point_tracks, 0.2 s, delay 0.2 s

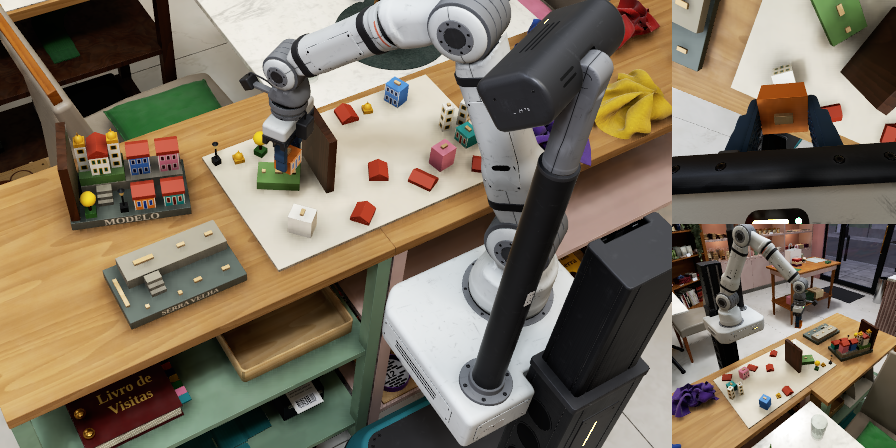R -90 -127 1720, -4 64 77, 46 -67 58, 41. Base. Camera 1437, 5 -64 -76
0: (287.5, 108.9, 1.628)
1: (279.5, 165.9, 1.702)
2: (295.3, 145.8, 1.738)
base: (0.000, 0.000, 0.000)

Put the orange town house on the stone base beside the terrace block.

0: (245.2, 146.4, 1.600)
1: (237.2, 199.8, 1.678)
2: (256.8, 185.1, 1.704)
